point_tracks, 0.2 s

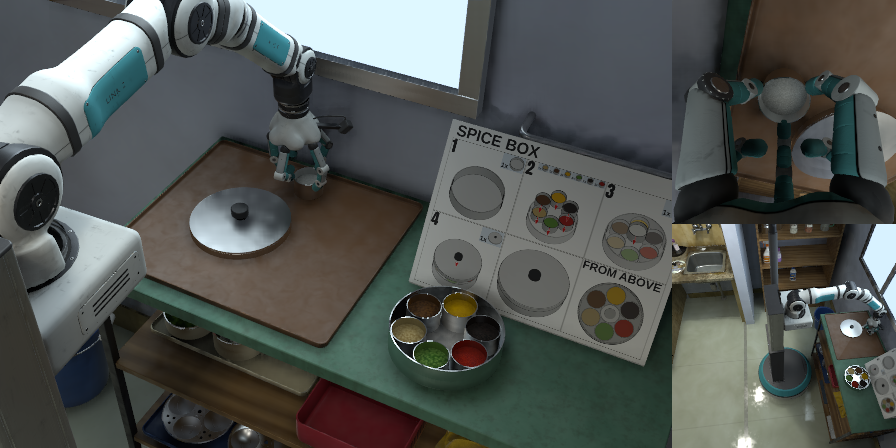R -79 -100 1735, 0 76 65, -85 35 -40, 43, tips 0 -51 146, 49 -16 147, 16 22 108, -6 9 148, -26 -8 108. Base. Camera 1101, 0 -76 -65
0: (293.5, 122.7, 1.657)
1: (309.1, 167.8, 1.747)
2: (281.6, 178.0, 1.722)
3: (0.000, -0.051, 0.146)
4: (0.049, -0.016, 0.147)
5: (0.016, 0.022, 0.108)
6: (-0.006, 0.009, 0.148)
7: (-0.026, -0.008, 0.108)
base: (0.000, 0.000, 0.000)

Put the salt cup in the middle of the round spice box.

0: (293.6, 121.0, 1.654)
1: (305.9, 167.5, 1.742)
2: (285.0, 175.3, 1.722)
3: (0.000, -0.046, 0.145)
4: (0.044, -0.015, 0.147)
6: (-0.003, 0.004, 0.146)
